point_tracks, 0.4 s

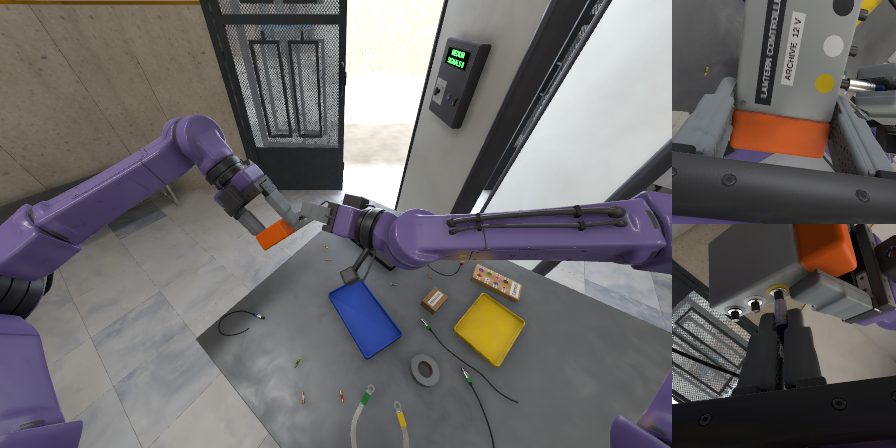R -51 -27 446, -80 -25 55, -54 -10 -83, 9. L -118 8 454, 61 73 30, 77 -45 -46, 72. Base. Head 0 44. Camera 592, 0 -72 -69
0: (361.5, 224.6, 0.381)
1: (313.9, 210.6, 0.458)
2: (304.7, 208.5, 0.434)
10: (232.9, 180.0, 0.418)
11: (292.4, 216.4, 0.433)
12: (263.0, 236.4, 0.475)
base: (0.000, 0.000, 0.000)
head: (0.001, 0.768)

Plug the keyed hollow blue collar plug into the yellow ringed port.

0: (357.0, 226.9, 0.386)
1: (309.1, 213.3, 0.460)
2: (302.5, 211.9, 0.443)
10: (232.7, 179.0, 0.415)
11: (291.3, 216.1, 0.431)
12: (265.8, 234.4, 0.470)
